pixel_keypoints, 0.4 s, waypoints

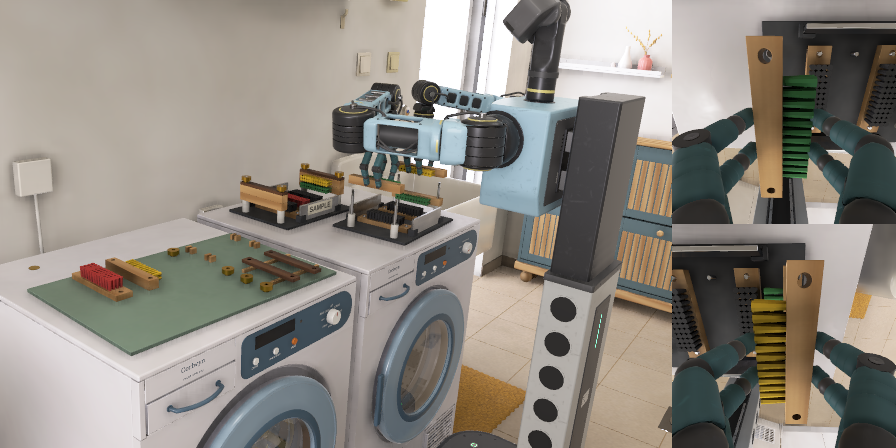R 245 -165 1941, -5 95 30, 56 -22 80, 44, tips 19 -29 130, 19 31 131, -19 30 131, -19 -29 131. L 114 -118 1757, -5 95 30, 57 -22 79, 44, tips 18 29 130, 19 -30 131, -19 -30 131, -19 30 131. Base. Camera 1420, 6 -95 -30

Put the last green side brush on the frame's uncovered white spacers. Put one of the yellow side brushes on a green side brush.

R585355499577417502585413496t500520494i500467488m500468488r500532488 L545366499546431496536435503t500481495i500533488m500533487r500468488 B501490501
